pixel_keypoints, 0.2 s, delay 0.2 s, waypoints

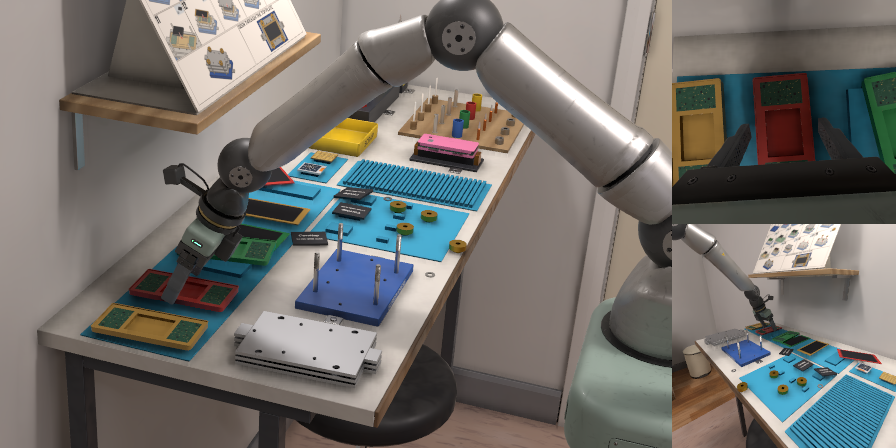R -229 84 1679, -45 74 49, 28 -40 87, 84. Camera 839, 5 -90 -43

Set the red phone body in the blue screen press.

R380496501334609501361562501
